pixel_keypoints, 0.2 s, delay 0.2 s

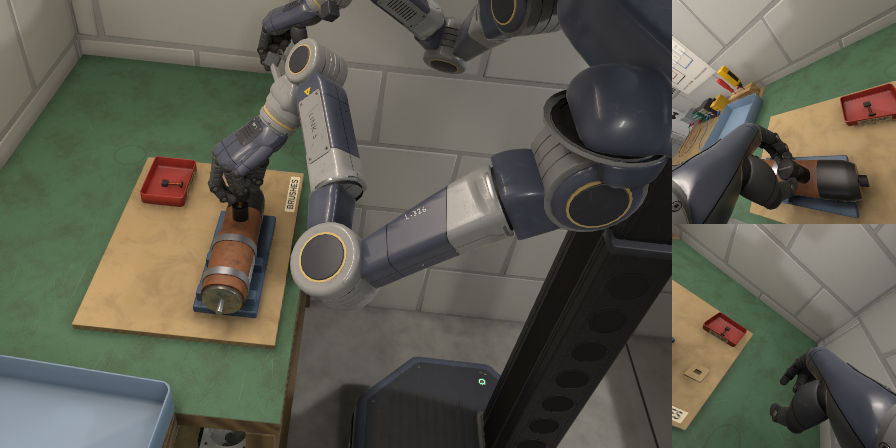R -103 -294 1193, -13 70 70, -98 -19 1, 17, tips 15 25 124, 15 70 126, 7 44 74, -10 40 66, -21 39 59. L -152 -53 1014, -8 71 70, 90 -25 35, 22, tips 15 -27 124, 23 -65 125, 7 -63 125, -10 -43 56, -22 -42 51. Base. Camera 1685, 8 -71 -70

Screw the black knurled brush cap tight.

R449174500453267500435261500t500500500i500500500m500500500r500500499l500500500 L402364505411451502395457507t502480494i498510497m500510496r500500500l501501501 B500500500
